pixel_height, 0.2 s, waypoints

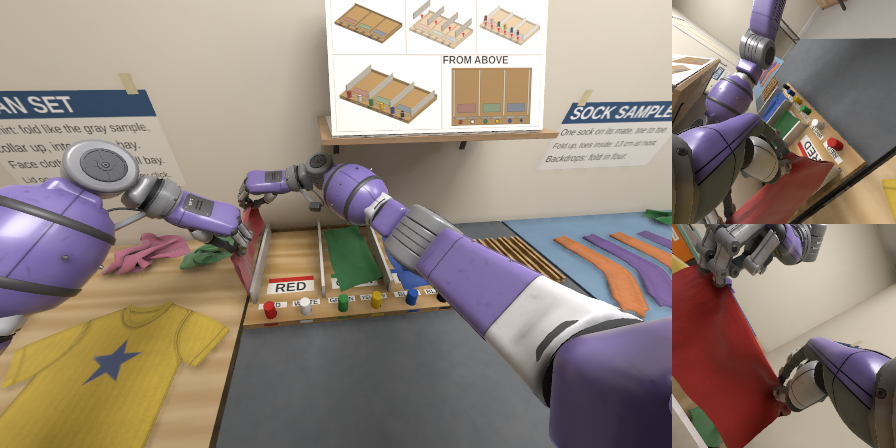R -231 310 517, -61 73 30, -78 -52 -34, 0, tips 19 44 122, 23 58 123, 5 45 124, -10 44 55. L -211 307 337, -3 95 31, -99 0 -11, 0, tips 17 -49 121, 23 -63 124, 6 -56 124, -11 -44 55. Base. Head -28 36. Camera 496, 0 59 81, 100 0 0

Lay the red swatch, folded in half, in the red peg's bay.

R245201182502500500500t498510496i499497499m500494496r500500500 L226243187501500500500t500491496i499504499m500507496r500500500 B500500500
